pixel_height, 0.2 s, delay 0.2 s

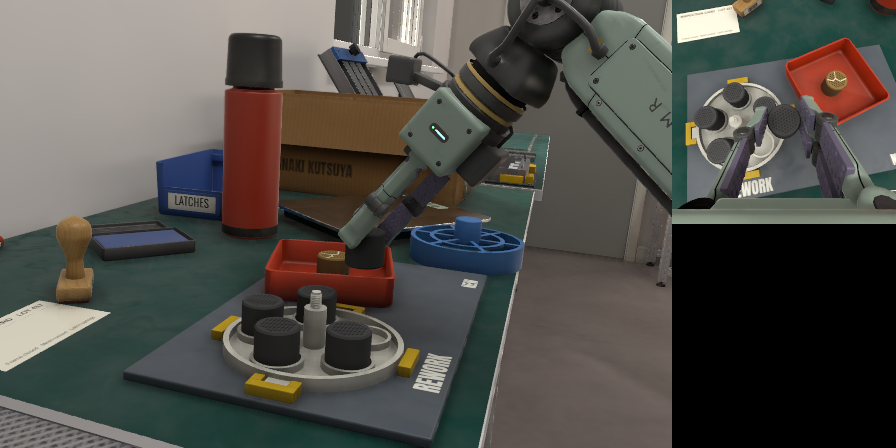R 39 136 595, -55 78 30, 48 0 88, 36. Camera 247, 1 23 97, 100 -6 0

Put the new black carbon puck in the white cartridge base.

R375265085502483503464
